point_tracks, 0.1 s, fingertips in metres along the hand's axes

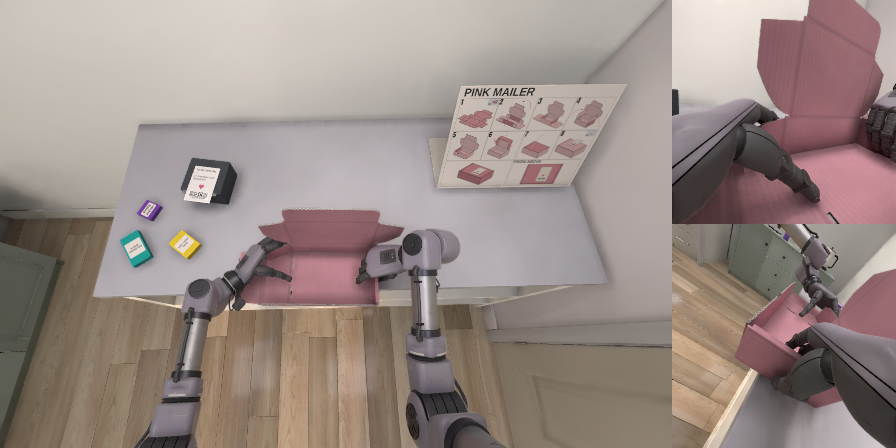R 109 146 798, -4 43 90, -100 0 -4, 23, tips 19 41 123, 25 95 126, 5 62 127, -12 61 124, -31 60 111. L -136 97 819, 81 5 58, -10 99 5, 91, tips 28 7 124, 25 -95 127, 5 -104 125, -16 -103 122, -39 -100 104. Base. Camera 1605, 0 -36 -93
0: (383.2, 263.0, 0.690)
1: (382.9, 276.5, 0.799)
2: (367.2, 276.6, 0.797)
3 thumb: (0.019, 0.041, 0.123)
4 index: (0.025, 0.095, 0.126)
5 middle: (0.005, 0.062, 0.127)
6 ring: (-0.012, 0.061, 0.124)
7 little: (-0.031, 0.060, 0.111)
10: (243.8, 258.5, 0.749)
11: (284.6, 277.3, 0.821)
12: (288.2, 238.1, 0.816)
13 thumb: (0.028, 0.007, 0.124)
14 index: (0.025, -0.095, 0.127)
15 middle: (0.005, -0.104, 0.125)
16 ring: (-0.016, -0.103, 0.122)
17 little: (-0.039, -0.100, 0.104)
base: (0.000, 0.000, 0.000)

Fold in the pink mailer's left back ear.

0: (384.0, 265.7, 0.695)
1: (384.6, 278.0, 0.804)
2: (368.6, 277.8, 0.804)
3 thumb: (0.015, 0.034, 0.125)
4 index: (0.024, 0.087, 0.126)
5 middle: (0.005, 0.058, 0.125)
6 ring: (-0.011, 0.056, 0.122)
7 little: (-0.030, 0.055, 0.109)
10: (246.0, 262.2, 0.756)
11: (285.7, 280.2, 0.832)
12: (289.6, 240.6, 0.823)
13 thumb: (0.004, 0.012, 0.120)
14 index: (0.024, -0.092, 0.127)
16 ring: (-0.016, -0.104, 0.122)
17 little: (-0.040, -0.100, 0.104)
